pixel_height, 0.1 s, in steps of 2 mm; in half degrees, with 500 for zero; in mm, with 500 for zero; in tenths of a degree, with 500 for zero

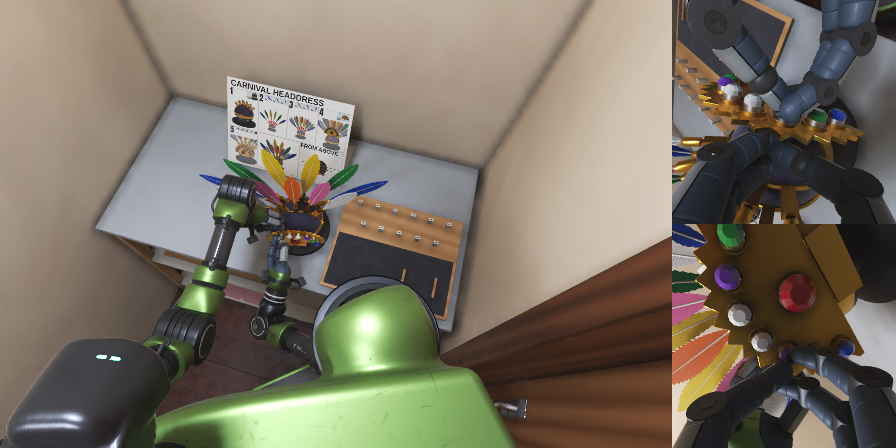R -160 1059 438, -6 10 99, -50 86 -12, 0, tips 0 -2 142, 12 15 147, -12 -1 143. L -164 1063 480, 57 82 6, -82 57 -8, 0, tips 0 -3 137, 12 -1 145, -12 2 143. Base. Camera 2022, 0 91 42, 100 0 0

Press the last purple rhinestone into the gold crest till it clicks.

R278239481501500500501t500527481i500467484m500484490 L278227478498502500500t500500500i500508496m500504499 B500500500
